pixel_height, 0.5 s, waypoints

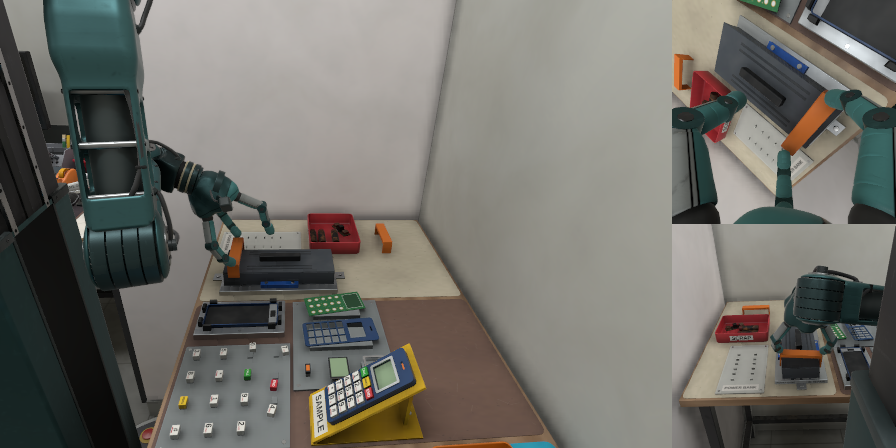R -165 410 694, 47 88 12, -88 48 -6, 97, tips 0 -54 153, 50 29 153, -50 29 153. Base. Camera 496, 3 46 89, 100 -5 0

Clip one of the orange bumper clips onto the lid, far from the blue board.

R245240080491500499484t500500500i473484495m527484495 B500500500
